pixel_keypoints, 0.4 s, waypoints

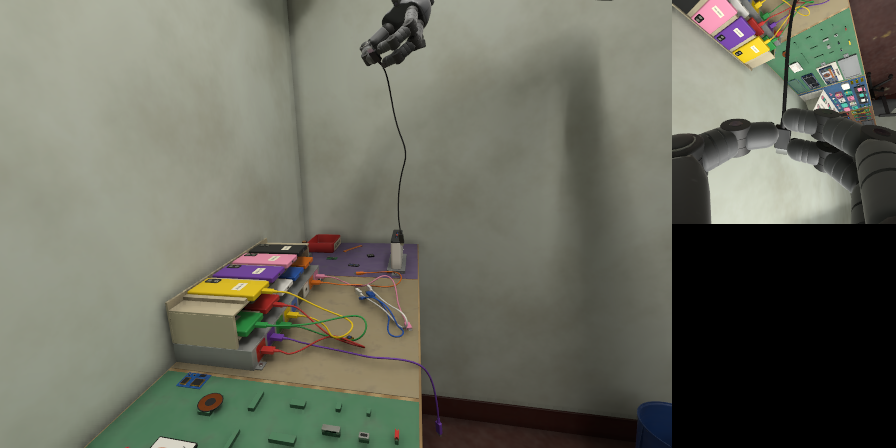R 89 -343 685, -49 83 -28, 66 13 -74, 5, tips 0 -17 160, 15 8 162, -15 14 161. Base. Camera 1200, -5 -97 -23

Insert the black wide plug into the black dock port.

R566196500538253497545251503t500509495i500493495m500492496 B500500500
